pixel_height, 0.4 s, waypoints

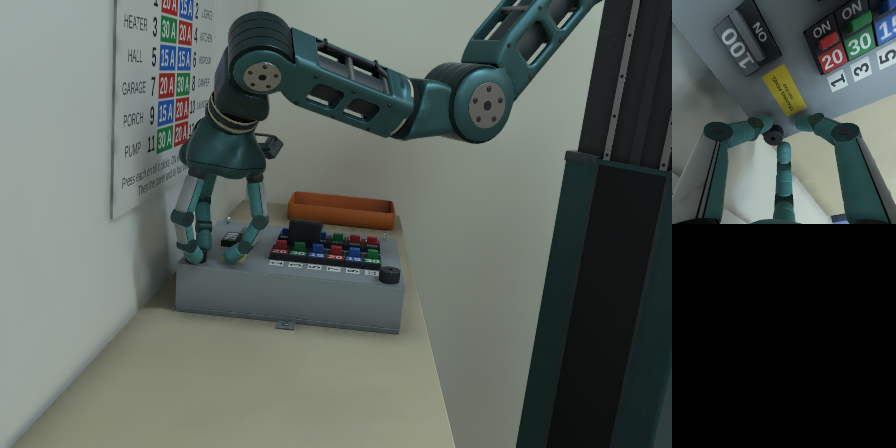R -128 221 765, -8 100 0, 47 4 -88, 32, tips 0 -25 152, 21 12 153, -22 12 152. Base. Camera 300, 2 23 97, 100 -10 0

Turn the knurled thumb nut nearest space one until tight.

R195246078501456491501t500500500i501501500m500500500 B500500500
